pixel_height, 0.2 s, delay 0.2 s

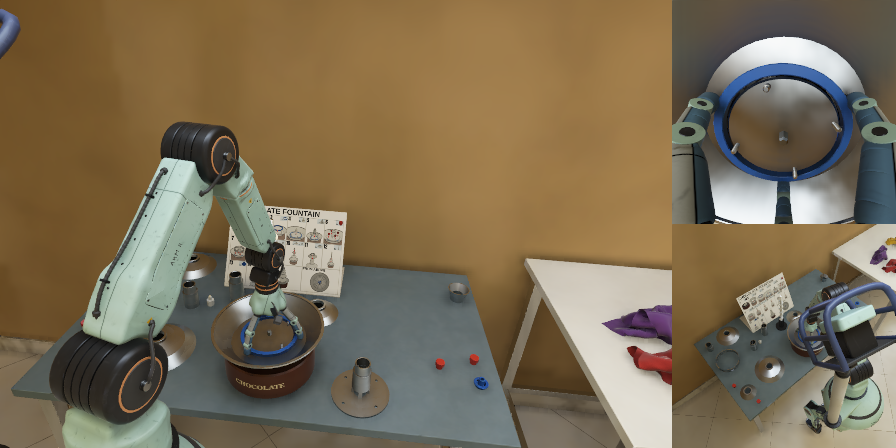R -150 790 852, 0 100 0, -100 0 9, 142, tips 0 -83 145, 72 40 146, -73 41 145. Base. Camera 913, 2 47 88, 100 -4 0

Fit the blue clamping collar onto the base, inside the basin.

R269334114500500500493t501516505i483487505m514491505 B500500500
